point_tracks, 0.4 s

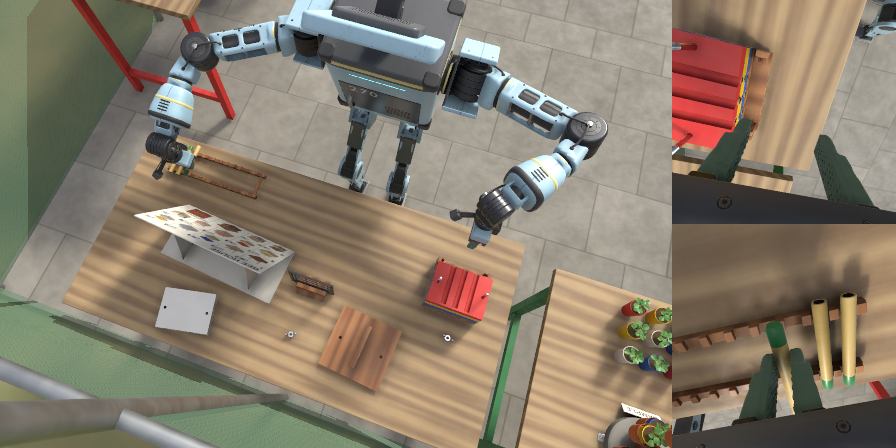R -518 -208 1661, 9 16 98, -94 -31 14, 14. L 403 30 1372, 3 34 94, 35 -88 31, 62. Base. Camera 1540, -3 -33 -94
0: (172.7, 153.4, 1.543)
1: (191.7, 165.2, 1.658)
2: (183.1, 162.4, 1.663)
10: (485.0, 219.0, 1.260)
11: (477.3, 221.1, 1.385)
12: (470.1, 246.1, 1.360)
base: (0.000, 0.000, 0.000)

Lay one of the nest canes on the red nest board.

0: (189.0, 156.7, 1.482)
1: (205.2, 168.5, 1.599)
2: (199.7, 167.2, 1.601)
10: (485.1, 219.1, 1.260)
11: (477.4, 221.1, 1.385)
12: (470.2, 246.2, 1.360)
